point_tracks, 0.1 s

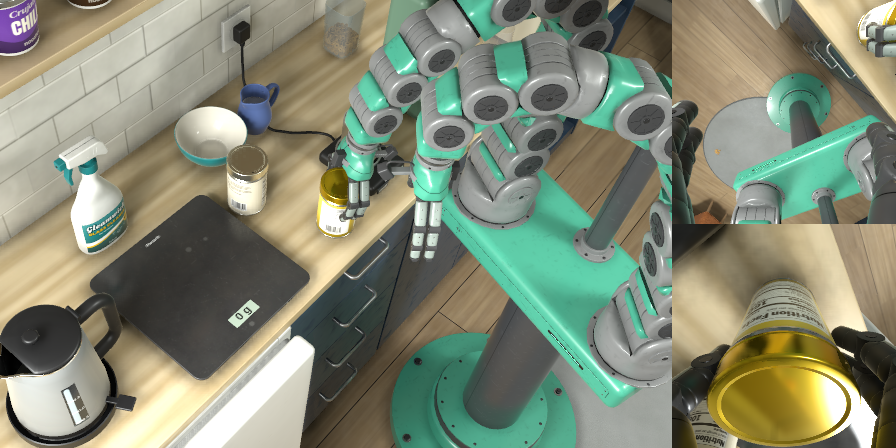R 8 -54 1622, -25 63 74, 39 76 -52, 74, tips 0 -47 146, 12 44 146, -12 45 147. L 134 -13 1363, -9 59 80, -5 -81 59, 126, tips 0 75 145, 12 -74 147, -12 -74 147. Camera 2251, 9 -59 -80
0: (356.0, 153.3, 1.534)
1: (330.0, 177.9, 1.647)
2: (348.8, 213.9, 1.598)
3: (0.000, -0.047, 0.146)
4: (0.012, 0.044, 0.146)
5: (-0.012, 0.045, 0.147)
10: (430.3, 167.7, 1.267)
11: (412.2, 180.4, 1.406)
12: (421.4, 251.5, 1.320)
13: (0.000, 0.075, 0.145)
14: (0.012, -0.074, 0.147)
15: (-0.012, -0.074, 0.147)

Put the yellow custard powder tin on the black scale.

0: (356.0, 153.4, 1.534)
1: (332.0, 181.6, 1.642)
2: (346.8, 210.0, 1.603)
3: (0.000, -0.016, 0.140)
4: (0.012, 0.019, 0.143)
5: (-0.012, 0.021, 0.143)
